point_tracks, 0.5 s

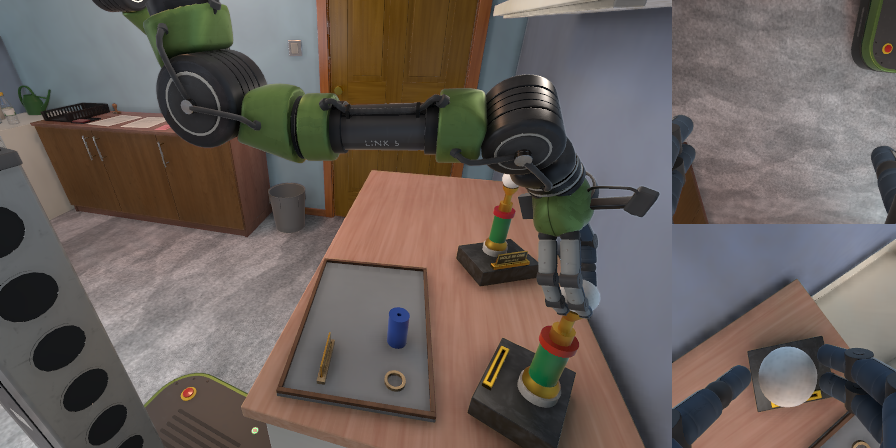R 306 84 427, 31 93 18, -72 36 -59, 49, tips 0 -33 145, 12 33 147, -12 33 146. L -421 -338 1162, 2 87 50, -44 46 -77, 126, tips 0 75 145, 12 -74 147, -12 -74 147. Base. Camera 535, -2 -86 -50
0: (560.8, 199.5, 0.405)
1: (586.8, 277.4, 0.447)
2: (570.2, 303.5, 0.407)
3: (0.000, -0.033, 0.145)
4: (0.012, 0.033, 0.147)
5: (-0.012, 0.033, 0.146)
10: (204.5, 86.8, 1.102)
11: (195.7, 129.5, 1.106)
12: (226.7, 119.5, 1.218)
13: (0.000, 0.075, 0.145)
14: (0.012, -0.074, 0.147)
15: (-0.012, -0.074, 0.147)
base: (0.000, 0.000, 0.000)

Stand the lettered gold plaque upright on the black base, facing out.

0: (550.6, 183.5, 0.389)
1: (566.7, 263.7, 0.440)
2: (561.4, 285.8, 0.404)
3: (0.000, -0.022, 0.145)
4: (0.012, 0.021, 0.147)
5: (-0.012, 0.021, 0.146)
10: (204.4, 86.9, 1.102)
11: (195.7, 129.5, 1.106)
12: (226.6, 119.5, 1.218)
